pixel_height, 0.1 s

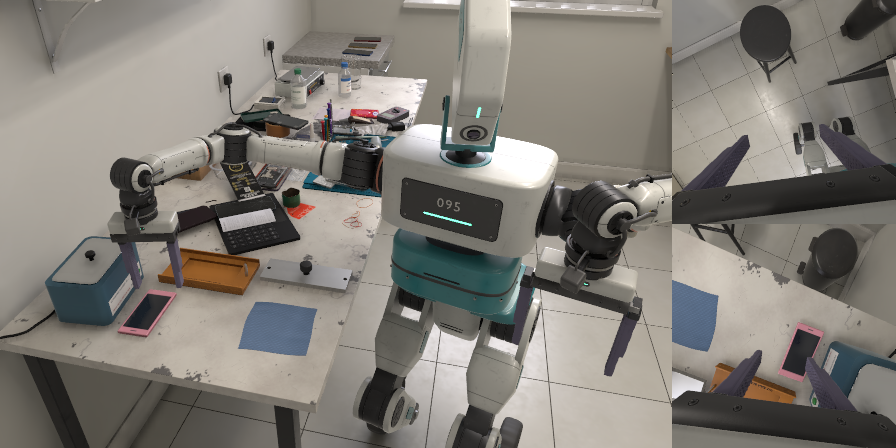R -394 752 940, 1 100 0, -100 1 0, 80. L 350 644 623, 0 100 0, -87 0 48, 128. Base. Camera 854, -1 54 84, 100 1 0

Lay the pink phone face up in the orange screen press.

R147282088500517501500 L562349210 B500500500
